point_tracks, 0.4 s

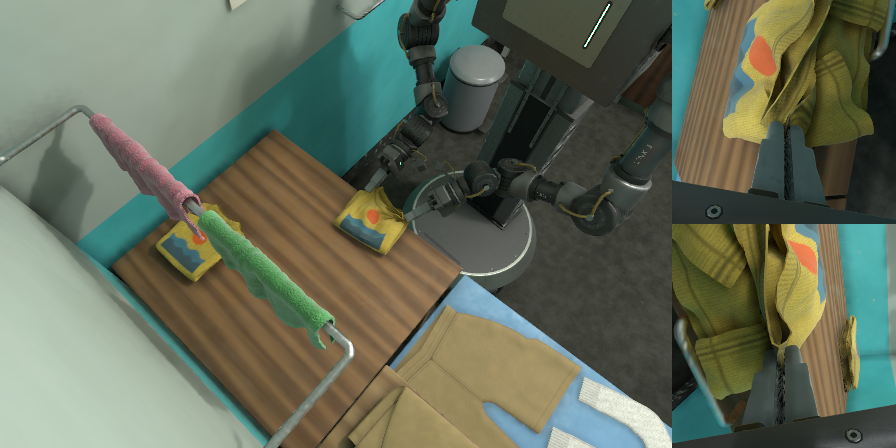R 98 -102 1291, -62 78 1, -26 -19 -95, 4. L 202 -19 1237, -83 47 28, 35 7 93, 3. Base. Camera 1882, -2 -46 -89
0: (395.7, 154.2, 1.290)
1: (370.1, 188.4, 1.303)
2: (368.5, 186.1, 1.280)
10: (448.8, 194.2, 1.203)
11: (409.8, 216.3, 1.248)
12: (408.1, 215.6, 1.226)
base: (0.000, 0.000, 0.000)

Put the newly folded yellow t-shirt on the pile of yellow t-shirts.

0: (396.0, 153.4, 1.286)
1: (370.3, 187.6, 1.299)
2: (368.9, 185.8, 1.280)
10: (448.8, 194.3, 1.203)
11: (409.7, 216.3, 1.246)
12: (408.2, 215.7, 1.227)
